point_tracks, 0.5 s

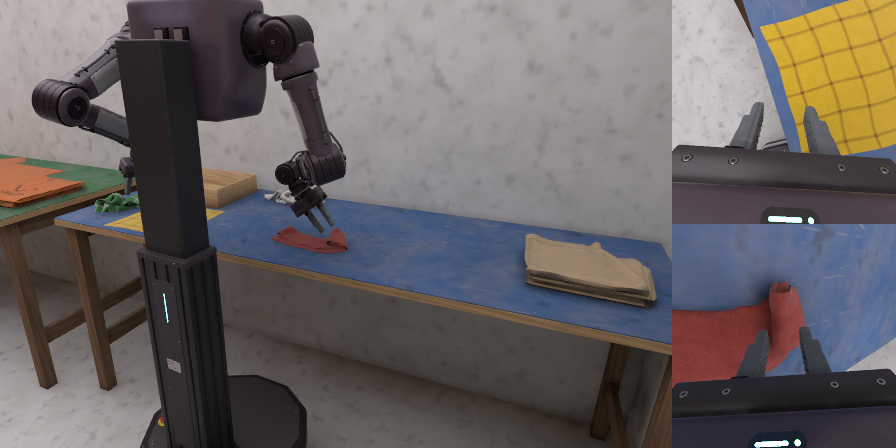R -33 6 1469, 58 81 11, 76 -49 -43, 33. L -663 -113 1513, -38 73 57, 71 -16 68, 43. Base. Camera 576, 0 -94 -35
0: (303.2, 194.4, 1.456)
1: (318.7, 228.8, 1.480)
2: (331.1, 220.9, 1.458)
10: (140.0, 159.5, 1.445)
11: (144.5, 187.8, 1.534)
12: (125.2, 189.8, 1.491)
base: (0.000, 0.000, 0.000)

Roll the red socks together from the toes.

0: (313.9, 187.1, 1.432)
1: (317.9, 224.3, 1.472)
2: (335.4, 219.4, 1.455)
